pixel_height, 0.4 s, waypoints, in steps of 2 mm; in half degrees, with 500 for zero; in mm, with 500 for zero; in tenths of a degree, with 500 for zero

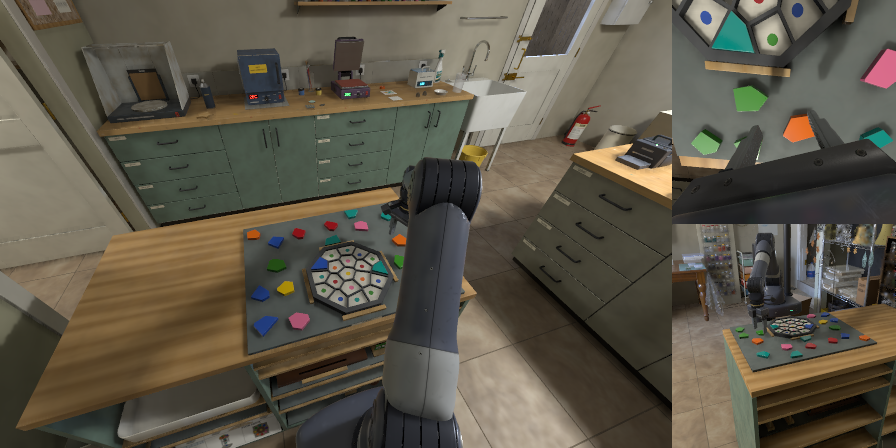R 219 611 620, -5 100 -3, -62 0 78, 67. Base. Camera 1532, 0 66 75, 100 0 0

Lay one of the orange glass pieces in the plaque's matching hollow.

R403232455504498495500 B500500500
